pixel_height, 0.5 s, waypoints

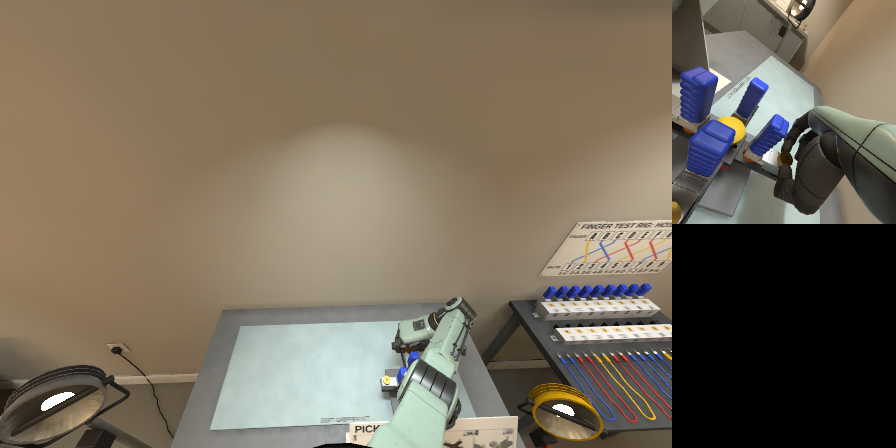R 262 900 437, -1 100 0, -100 -1 9, 7, tips 18 38 128, 27 75 131, 8 53 89, -13 50 79. Base. Camera 1010, 0 60 80, 100 0 0

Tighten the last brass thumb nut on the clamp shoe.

R407349110500500500506t504496500i498505500m500500500r500500499 B500500500
